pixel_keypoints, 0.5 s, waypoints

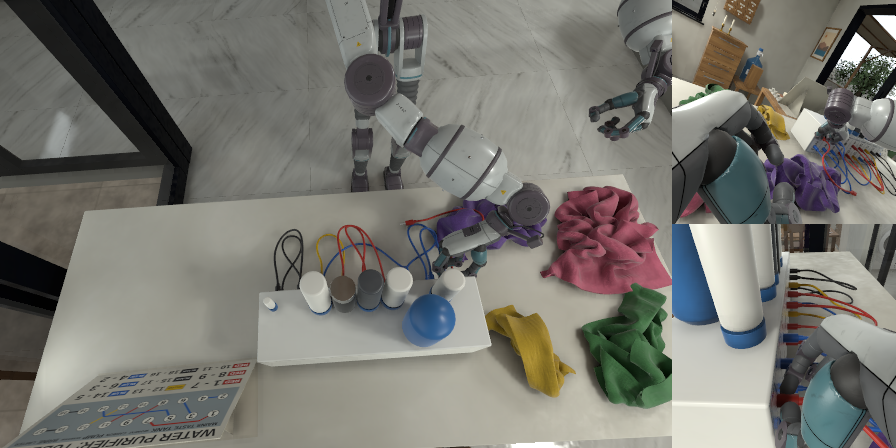R 298 141 893, -4 85 52, -99 -11 10, 0, tips 19 43 132, 28 70 136, 9 56 78. L 697 -264 950, -87 32 37, -4 -81 59, 12, tips 24 -35 133, 26 -81 135, 8 -55 93. Base. Camera 970, -5 -43 -90

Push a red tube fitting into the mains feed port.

R624516494620577492609575492t500498500i499501500m500500500 L808325499751347502759361497t500501500i500500500m500500500 B500500500
